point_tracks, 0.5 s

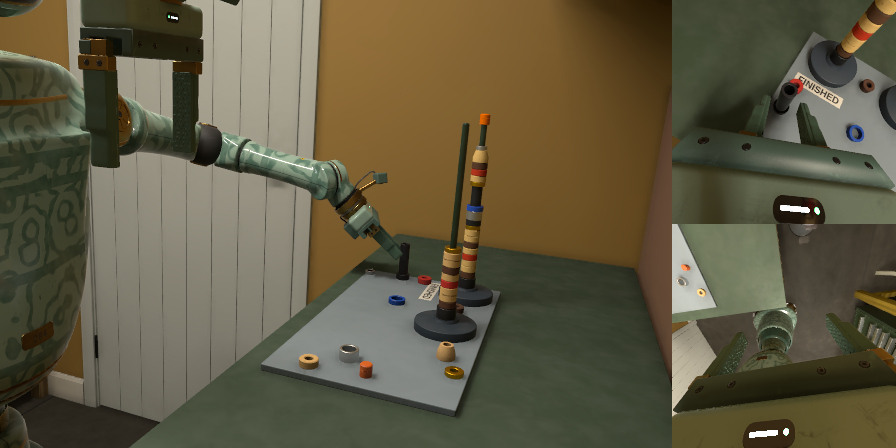R -163 -69 533, -6 97 24, -28 21 -94, 110. L 126 55 1305, 69 71 15, -3 23 -97, 38. Base. Camera 428, 6 -97 -24
0: (145.6, -1.4, 0.504)
1: (185.8, 138.0, 0.593)
2: (100.3, 151.5, 0.472)
10: (355.3, 208.9, 1.287)
11: (394.7, 252.7, 1.276)
12: (392.8, 245.3, 1.333)
base: (0.000, 0.000, 0.000)

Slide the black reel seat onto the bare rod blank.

0: (146.2, -1.1, 0.504)
1: (186.2, 138.2, 0.593)
2: (100.9, 151.8, 0.472)
10: (363.7, 217.1, 1.289)
11: (403.1, 260.8, 1.279)
12: (400.9, 253.0, 1.336)
